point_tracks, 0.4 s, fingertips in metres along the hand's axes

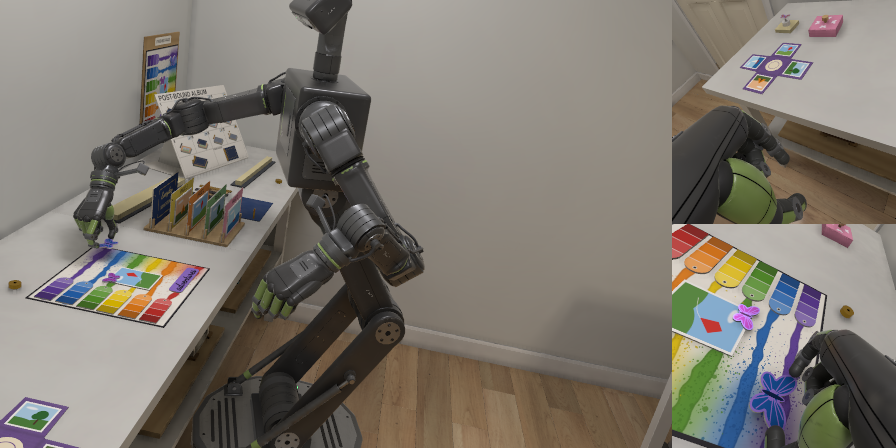R -569 50 1568, 5 94 33, -21 33 -92, 33, tips 15 14 109, 16 79 109, 6 45 62, -10 43 56, -22 41 51. L -117 153 1137, -38 74 56, 74 -12 66, 19, tips 15 -24 124, 15 -71 125, 7 -43 74, -10 -40 66, -21 -39 59. Base. Camera 727, 16 -92 -36
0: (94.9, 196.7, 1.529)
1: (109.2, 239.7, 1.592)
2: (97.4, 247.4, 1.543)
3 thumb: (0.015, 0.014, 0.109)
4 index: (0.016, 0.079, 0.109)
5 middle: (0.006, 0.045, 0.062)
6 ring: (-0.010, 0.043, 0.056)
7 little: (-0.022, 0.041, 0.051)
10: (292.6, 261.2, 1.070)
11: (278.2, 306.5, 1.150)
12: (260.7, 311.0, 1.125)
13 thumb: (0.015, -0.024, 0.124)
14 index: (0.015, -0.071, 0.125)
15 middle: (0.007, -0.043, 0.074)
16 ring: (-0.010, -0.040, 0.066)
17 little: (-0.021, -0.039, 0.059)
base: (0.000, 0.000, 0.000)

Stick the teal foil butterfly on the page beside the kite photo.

0: (94.8, 200.0, 1.528)
1: (107.2, 243.6, 1.587)
2: (99.6, 249.4, 1.552)
3 thumb: (0.016, 0.025, 0.107)
4 index: (0.018, 0.068, 0.106)
6 ring: (-0.010, 0.043, 0.057)
7 little: (-0.021, 0.041, 0.051)
10: (292.6, 261.2, 1.070)
11: (278.3, 306.6, 1.150)
12: (260.8, 311.0, 1.125)
15 middle: (0.007, -0.044, 0.075)
16 ring: (-0.010, -0.041, 0.065)
